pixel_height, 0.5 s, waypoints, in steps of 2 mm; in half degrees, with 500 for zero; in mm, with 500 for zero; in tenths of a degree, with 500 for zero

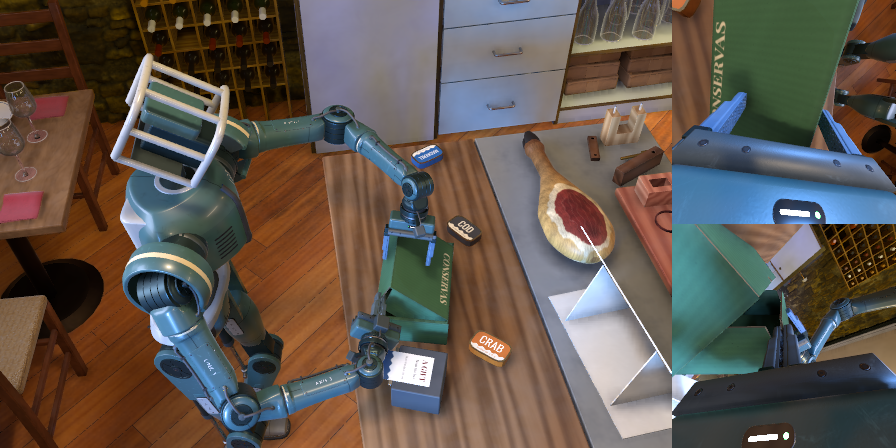R 17 1395 1080, 15 0 99, -89 -43 14, 2. L 91 1377 1197, -13 96 -23, -98 -10 16, 99. Base. Camera 2381, -5 72 69, 100 7 0

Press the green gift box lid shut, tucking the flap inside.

R377305494500500500515 L406257500500500501500 B500500500
